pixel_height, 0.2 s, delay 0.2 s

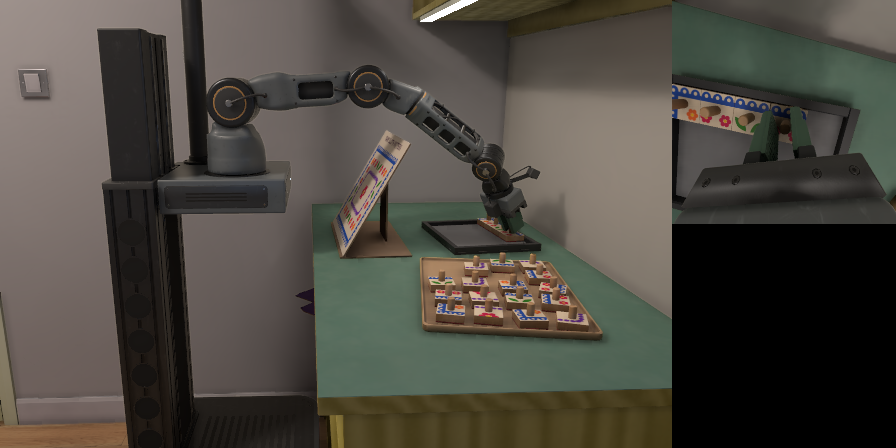R 445 358 1424, 44 87 24, 48 0 -88, 19. Base. Camera 406, 0 24 97, 100 0 0

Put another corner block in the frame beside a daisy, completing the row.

R512222053500500500509 B500500500
